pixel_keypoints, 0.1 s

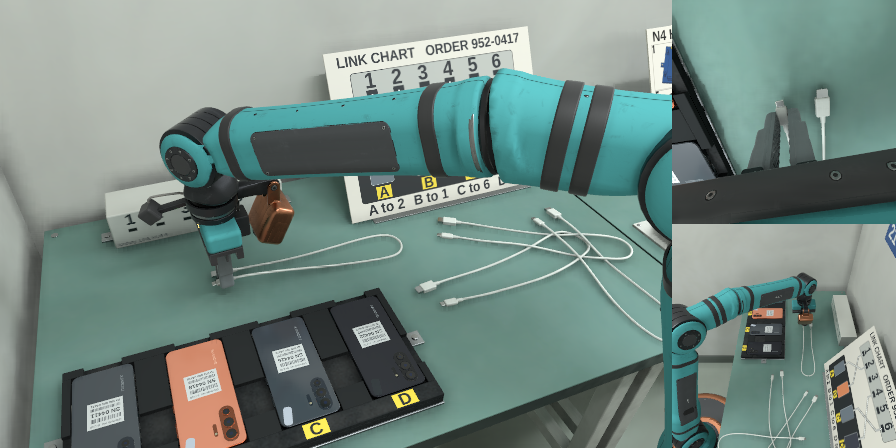R -170 79 832, 0 79 62, -40 -57 72, 11. Camera 1433, 0 -79 -62

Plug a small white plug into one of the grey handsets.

R358474471374576480367566468
